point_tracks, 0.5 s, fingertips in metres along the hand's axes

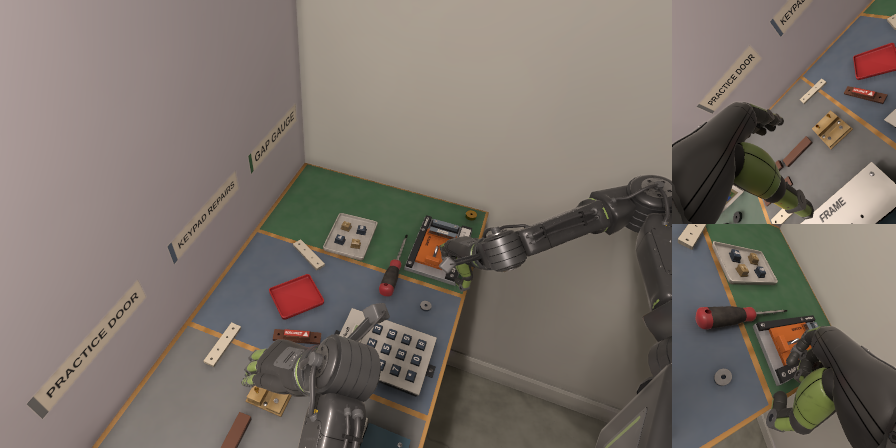R 264 117 1080, 1 70 71, -30 -68 67, 21, tips 16 22 106, 17 73 107, 6 44 74, -10 40 66, -21 39 59. L -65 251 738, 0 70 71, 81 41 -41, 96, tips 15 12 123, 21 -106 124, 4 -106 125, -13 -107 122, -28 -104 102. Base. Camera 1803, 0 -70 -71
0: (461.2, 239.0, 0.994)
1: (455.7, 281.8, 1.066)
2: (447.3, 268.0, 1.094)
3 thumb: (0.016, 0.022, 0.106)
4 index: (0.017, 0.073, 0.107)
5 middle: (0.006, 0.044, 0.074)
6 ring: (-0.010, 0.040, 0.066)
7 little: (-0.021, 0.039, 0.059)
10: (287.3, 344.8, 0.653)
11: (322.9, 406.3, 0.715)
12: (264.5, 364.9, 0.762)
13 thumb: (0.015, 0.012, 0.123)
14 index: (0.021, -0.106, 0.124)
15 middle: (0.004, -0.106, 0.125)
16 ring: (-0.013, -0.107, 0.122)
17 little: (-0.028, -0.104, 0.102)
base: (0.000, 0.000, 0.000)

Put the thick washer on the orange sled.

0: (433.3, 266.3, 1.028)
1: (430.7, 305.6, 1.100)
2: (420.3, 292.7, 1.126)
4 index: (0.016, 0.072, 0.107)
5 middle: (0.006, 0.043, 0.074)
7 little: (-0.021, 0.039, 0.060)
10: (287.0, 345.0, 0.653)
11: (322.6, 406.4, 0.715)
12: (264.3, 365.0, 0.762)
